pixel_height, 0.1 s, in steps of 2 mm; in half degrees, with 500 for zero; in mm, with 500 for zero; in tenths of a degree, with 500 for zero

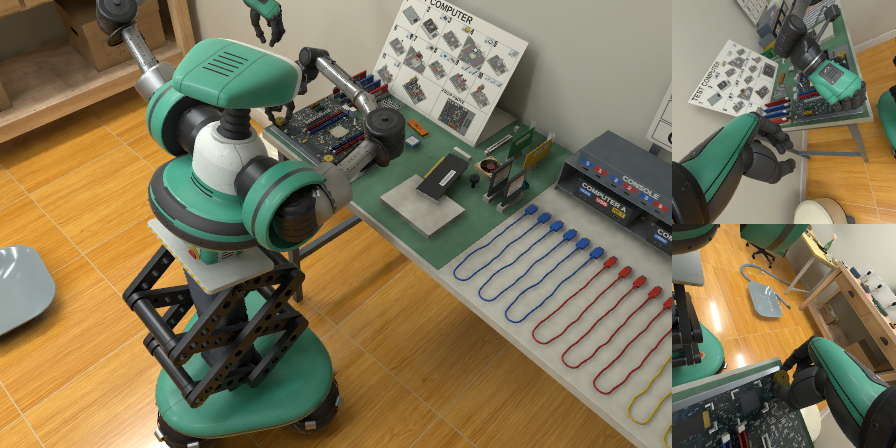R -164 1078 1377, 2 100 -1, -99 2 13, 7, tips 14 32 124, 15 64 126, 7 43 71, -10 40 62, -20 39 56. L -200 939 1564, 1 100 1, -94 1 34, 13, tips 15 -33 125, 24 -61 126, 7 -61 126, -10 -41 66, -21 -39 59. Base. Camera 1964, -1 74 67, 100 1 0

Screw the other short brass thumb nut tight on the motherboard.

R280119443501555501493t503514495i503479493m500500497r500500497l500501499 L267039512500500500501t500500500i500500500m500501500r500500500l500500500
